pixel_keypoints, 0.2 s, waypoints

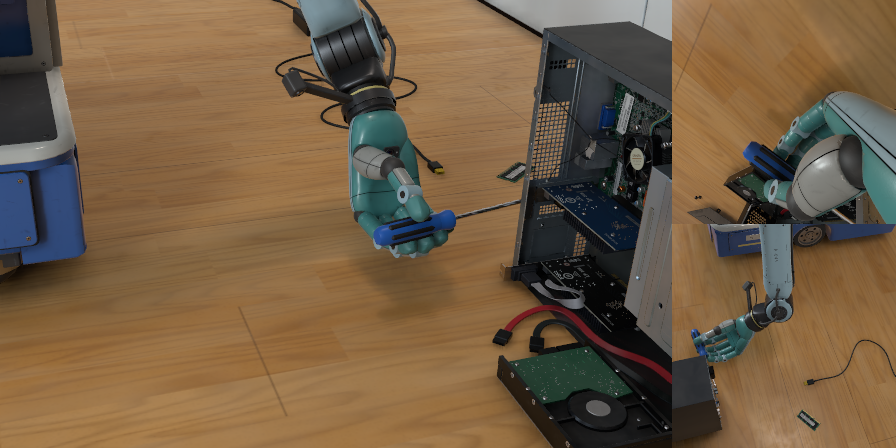R 86 1 1022, 44 47 -77, -11 88 47, 18, tips 19 39 148, 26 75 149, 5 74 149, -15 71 145, -33 70 130. Camera 573, 3 -88 -47

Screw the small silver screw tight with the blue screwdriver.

R529429501581485505578514498t499517495i499491497m500494498r501499500l500500500
